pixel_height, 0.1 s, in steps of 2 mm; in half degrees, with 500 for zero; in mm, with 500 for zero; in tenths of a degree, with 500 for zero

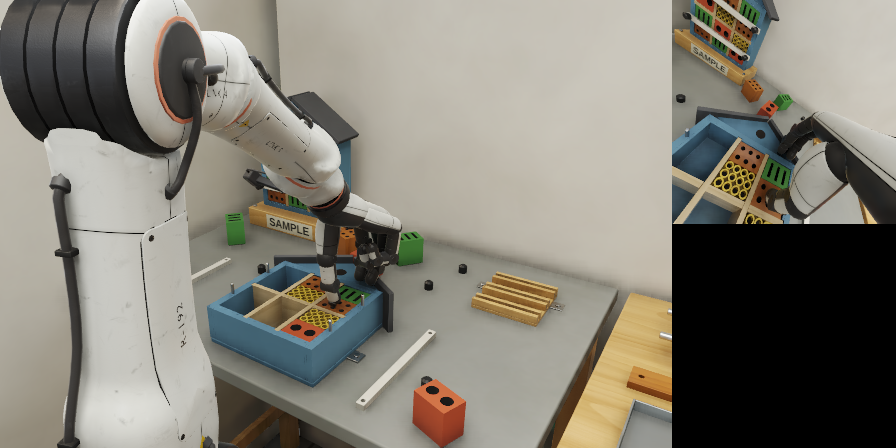R 16 473 859, 0 100 2, 62 -1 78, 65, tips 21 23 177, 33 110 178, 9 109 177, -14 57 92, -31 55 84. Base. Camera 1384, -1 39 92, 100 2 0

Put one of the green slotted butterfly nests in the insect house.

R350276460500499500501t500501500i500500500m500503502r500500501l500500500 B500500500
